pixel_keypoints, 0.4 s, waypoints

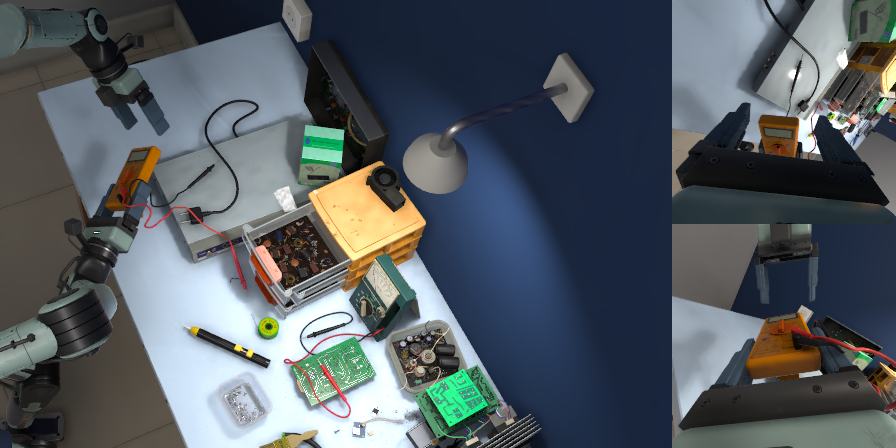R -401 -64 1770, 30 -86 41, 78 -3 -63, 75. L -374 -196 1787, 35 70 62, 75 18 -63, 90. Camera 1654, 12 -49 -86

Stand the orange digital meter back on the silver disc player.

R269530500280451498307448501 L263292505312369491275377493
